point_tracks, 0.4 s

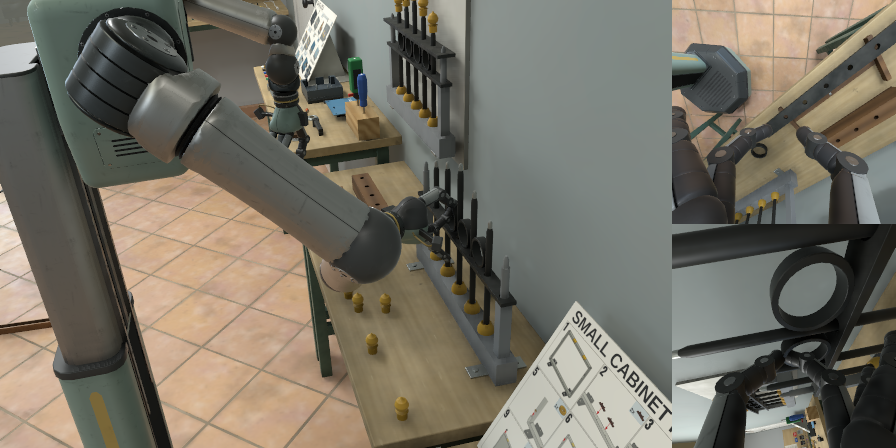R 226 -33 1289, 80 -25 55, -5 88 48, 0, tips 0 -8 144, 23 104 128, 0 7 146, -23 96 135. L -104 -154 1594, 8 87 48, 55 -44 71, 27, tips 0 24 145, 23 -102 129, 0 -22 147, -23 -102 129. Base. Camera 1618, -8 -87 -48
0: (403.9, 221.3, 1.224)
1: (449.2, 201.7, 1.284)
2: (447.8, 210.7, 1.294)
3: (0.000, -0.008, 0.144)
4: (0.023, 0.104, 0.128)
5: (0.000, 0.007, 0.146)
6: (-0.023, 0.096, 0.135)
10: (287.3, 113.9, 1.536)
11: (298.6, 156.8, 1.611)
12: (287.1, 164.0, 1.577)
13: (0.000, 0.024, 0.145)
14: (0.023, -0.102, 0.129)
15: (0.000, -0.022, 0.147)
16: (-0.023, -0.102, 0.129)
base: (0.000, 0.000, 0.000)

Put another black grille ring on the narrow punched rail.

0: (403.6, 222.2, 1.225)
1: (448.8, 202.6, 1.286)
2: (447.4, 211.5, 1.296)
3: (0.000, 0.007, 0.137)
5: (0.000, -0.017, 0.133)
6: (-0.023, 0.099, 0.132)
10: (287.2, 113.8, 1.536)
11: (298.6, 156.8, 1.611)
12: (287.1, 164.0, 1.577)
14: (0.023, -0.103, 0.129)
15: (0.000, -0.021, 0.147)
base: (0.000, 0.000, 0.001)
